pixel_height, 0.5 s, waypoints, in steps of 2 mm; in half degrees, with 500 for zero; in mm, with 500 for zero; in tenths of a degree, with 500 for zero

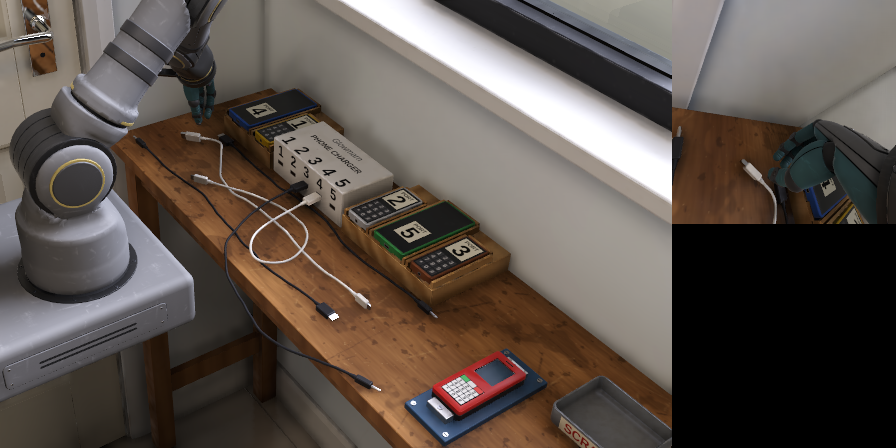R -190 839 1414, 0 100 0, 19 0 98, 9, tips 13 29 104, 18 51 105, 4 51 105. Base. Camera 1689, 3 60 80, 100 -5 0

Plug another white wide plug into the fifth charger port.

R196119417500500500499t500500500i500500500m500500500 B500500500
